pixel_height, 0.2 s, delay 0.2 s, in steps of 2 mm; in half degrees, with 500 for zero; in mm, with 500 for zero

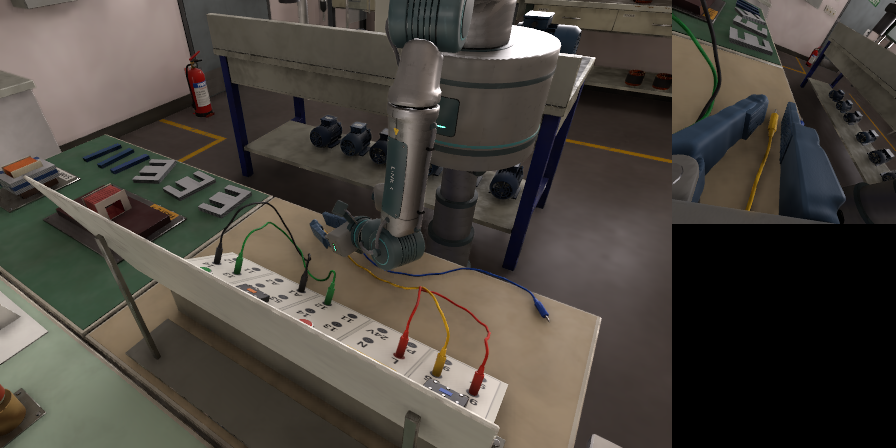R -42 571 766, -54 33 78, 78 -14 60, 21. Camera 1418, -2 60 80, 100 4 0

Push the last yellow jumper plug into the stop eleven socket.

R323225413500507500498
